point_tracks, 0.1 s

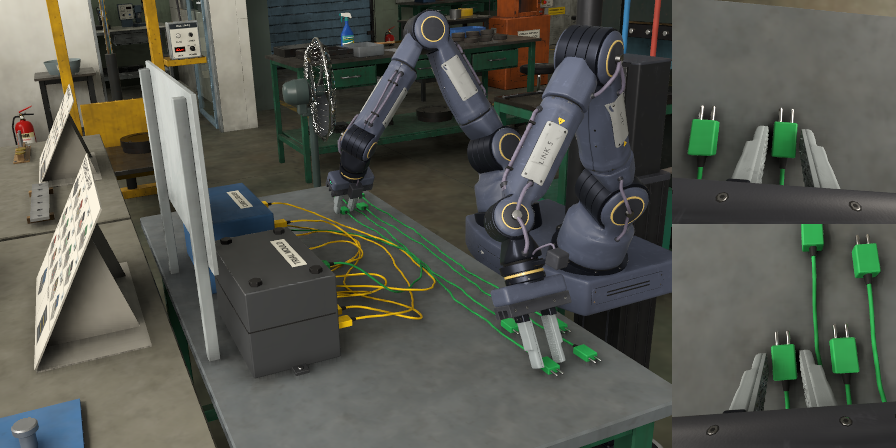R 21 -45 1823, -15 66 73, 91 -19 36, 29. L 328 208 1085, 23 96 -14, -93 18 -32, 29. Camera 1456, -6 -94 -35
0: (350.9, 173.1, 1.735)
1: (334.6, 207.6, 1.815)
2: (351.6, 204.2, 1.832)
10: (525.2, 281.3, 1.102)
11: (533.0, 360.3, 1.078)
12: (559.1, 352.8, 1.093)

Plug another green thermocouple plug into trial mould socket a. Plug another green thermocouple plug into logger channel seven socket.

0: (350.9, 173.0, 1.735)
1: (339.7, 206.5, 1.820)
2: (346.7, 205.1, 1.827)
10: (525.3, 281.3, 1.102)
11: (540.8, 358.0, 1.082)
12: (551.5, 354.9, 1.088)
